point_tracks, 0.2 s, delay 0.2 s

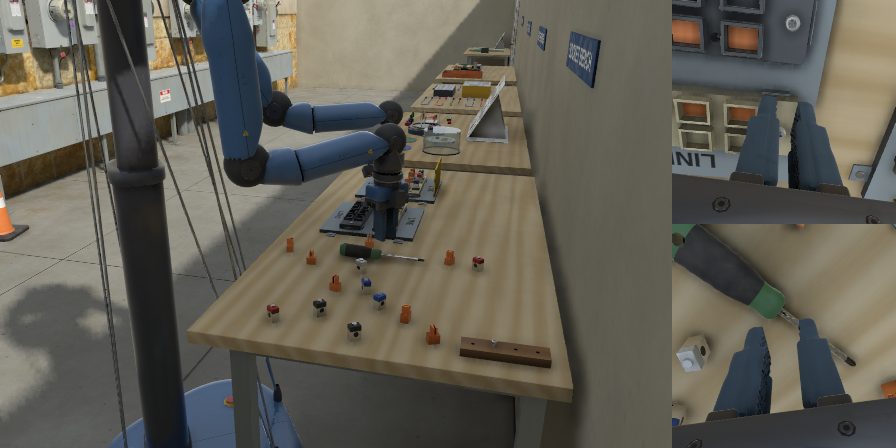R 116 23 1383, -1 94 35, 78 -21 58, 23. L 147 -98 1717, -1 94 35, 33 -32 89, 14. Base. Camera 564, 0 -94 -34
0: (386.4, 183.8, 1.341)
1: (377.5, 234.8, 1.370)
2: (391.0, 230.7, 1.396)
10: (387.0, 149.2, 1.676)
11: (386.7, 187.9, 1.732)
12: (383.8, 191.0, 1.702)
base: (0.000, 0.000, 0.000)

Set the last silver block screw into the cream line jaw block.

0: (407.7, 196.4, 1.250)
1: (400.7, 251.7, 1.274)
2: (409.1, 245.2, 1.309)
10: (395.5, 151.1, 1.670)
11: (391.4, 189.9, 1.726)
12: (396.3, 193.1, 1.696)
